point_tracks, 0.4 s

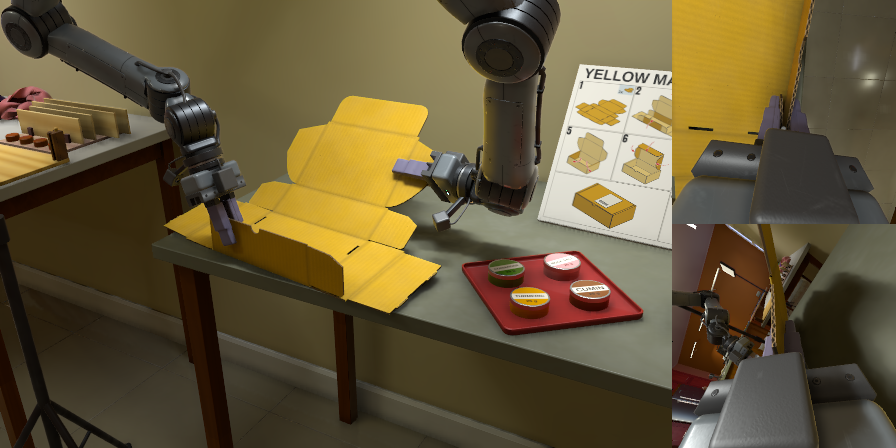R 121 -99 1234, -75 -22 62, 49 45 75, 6. L -179 20 1185, 34 93 14, -64 33 -69, 14. Base. Camera 532, -5 -91 -41
0: (458.9, 180.3, 1.160)
1: (398.7, 164.6, 1.225)
2: (404.7, 172.0, 1.244)
10: (207.5, 169.8, 1.169)
11: (224.9, 238.1, 1.174)
12: (239.7, 231.3, 1.197)
base: (0.000, 0.000, 0.000)

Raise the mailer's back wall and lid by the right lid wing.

0: (450.3, 181.0, 1.142)
1: (389.6, 166.4, 1.207)
2: (395.1, 170.2, 1.223)
10: (208.5, 170.1, 1.170)
11: (227.6, 237.7, 1.176)
12: (240.4, 231.8, 1.196)
